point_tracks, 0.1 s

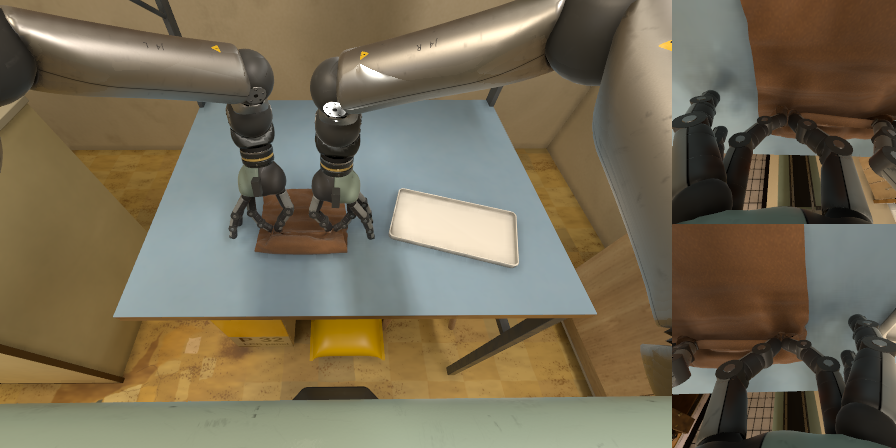R -4 3 653, -3 71 70, 100 3 2, 0, tips 0 -12 145, 23 78 145, 0 4 146, -23 78 145. L -140 2 655, 4 82 57, 100 -4 -2, 0, tips 0 13 146, 23 -78 145, 0 -4 147, -23 -77 145. Base. Camera 572, 0 -57 -82
0: (335.1, 178.9, 0.568)
1: (328.6, 224.1, 0.653)
2: (337.9, 224.3, 0.653)
3: (0.000, -0.012, 0.145)
4: (0.023, 0.078, 0.145)
5: (0.000, 0.004, 0.146)
6: (-0.023, 0.078, 0.145)
10: (260.4, 173.4, 0.587)
11: (275.0, 224.0, 0.655)
12: (265.7, 224.3, 0.656)
13: (0.000, 0.013, 0.146)
14: (0.023, -0.078, 0.145)
15: (0.000, -0.004, 0.147)
16: (-0.023, -0.077, 0.145)
base: (0.000, 0.000, 0.000)

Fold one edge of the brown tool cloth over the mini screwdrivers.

0: (334.8, 179.5, 0.571)
1: (328.1, 224.3, 0.655)
2: (337.6, 224.6, 0.656)
3: (0.000, 0.017, 0.129)
5: (0.000, -0.032, 0.118)
10: (260.5, 174.0, 0.589)
11: (275.1, 224.2, 0.658)
12: (265.8, 224.6, 0.658)
13: (0.000, -0.003, 0.139)
15: (0.000, 0.016, 0.136)
